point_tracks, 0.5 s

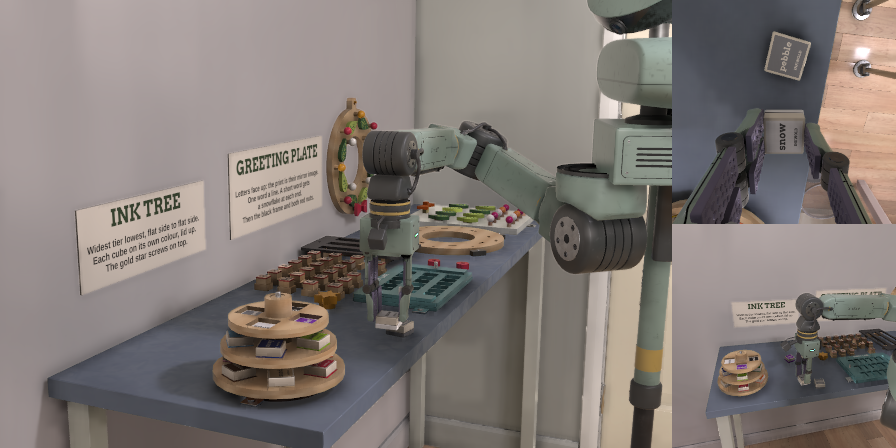R 84 133 1330, 0 98 19, 95 6 -31, 33. Camera 450, 0 -98 -19
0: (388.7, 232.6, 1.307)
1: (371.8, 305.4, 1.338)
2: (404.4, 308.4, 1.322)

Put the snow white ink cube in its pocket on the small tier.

0: (356.5, 191.5, 1.237)
1: (344.3, 269.4, 1.267)
2: (368.5, 271.6, 1.254)
